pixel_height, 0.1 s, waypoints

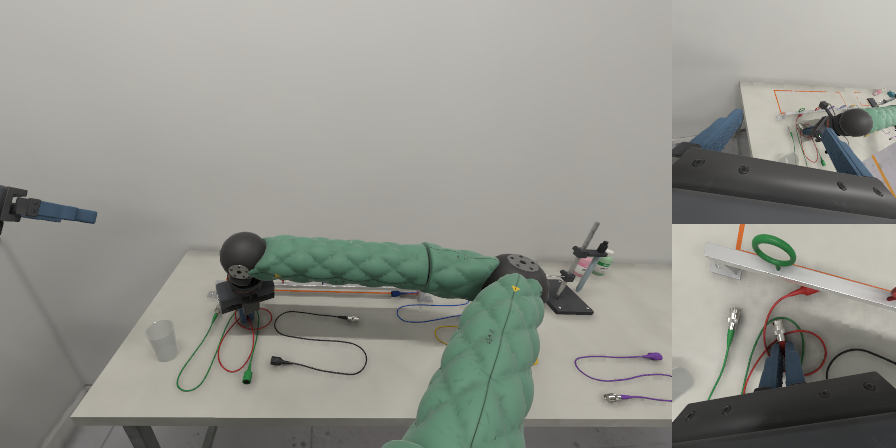R -177 538 504, -12 97 20, 87 0 49, 6. L -443 264 454, 48 56 68, 88 -25 -41, 110. Camera 554, 3 49 87, 100 -5 0

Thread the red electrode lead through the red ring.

R246315016501500499494 L068215290500500500500
